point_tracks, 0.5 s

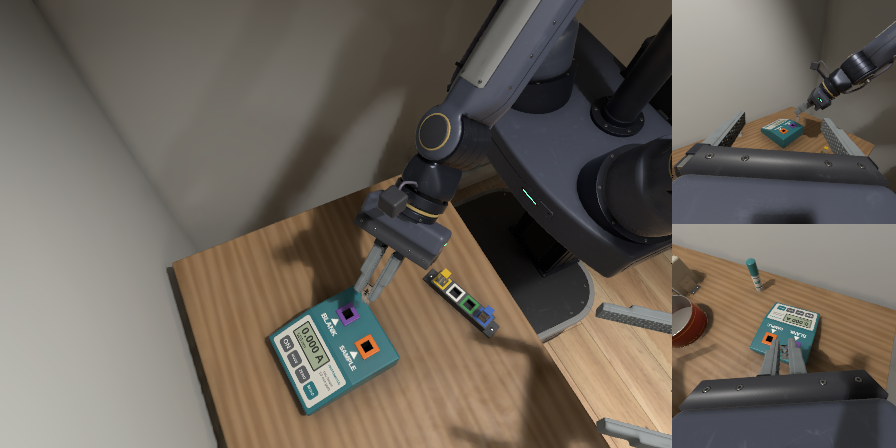R 45 85 632, -42 83 36, -80 -53 30, 11. L 279 144 472, -96 -21 20, 28 -80 52, 110. Camera 1539, -1 -47 -88
0: (410.4, 211.0, 0.589)
1: (377.9, 292.5, 0.628)
2: (359.0, 279.4, 0.637)
10: (746.1, 398.8, 0.448)
11: (609.6, 307.5, 0.506)
12: (612.9, 432.1, 0.438)

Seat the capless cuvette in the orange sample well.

0: (465.3, 249.2, 0.578)
1: (406.8, 313.3, 0.627)
2: (397.8, 301.3, 0.635)
10: (745.6, 398.5, 0.448)
11: (609.2, 307.2, 0.506)
12: (612.4, 431.8, 0.438)
